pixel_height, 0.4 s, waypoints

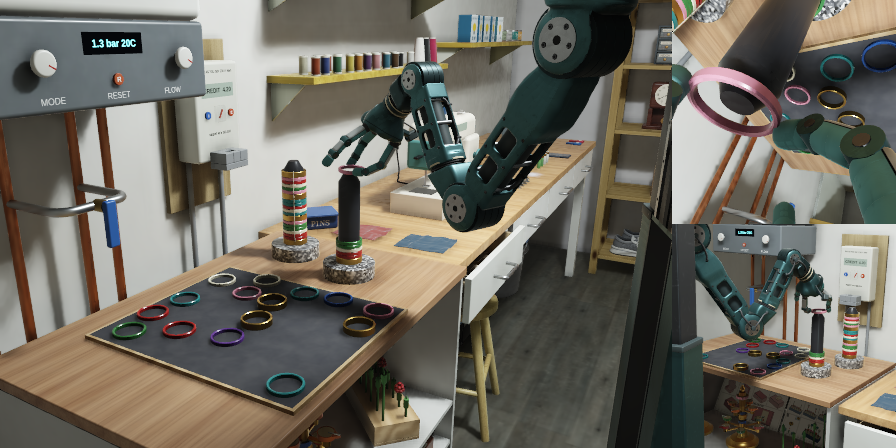R 42 273 1259, -50 86 0, 11 6 -99, 87, tips 0 -71 152, 1 0 146, -73 42 153. Base. Camera 523, 0 30 96, 100 0 0

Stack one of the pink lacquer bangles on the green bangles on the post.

R352208168498500502485t500517502i492495494m500500500 B500500500
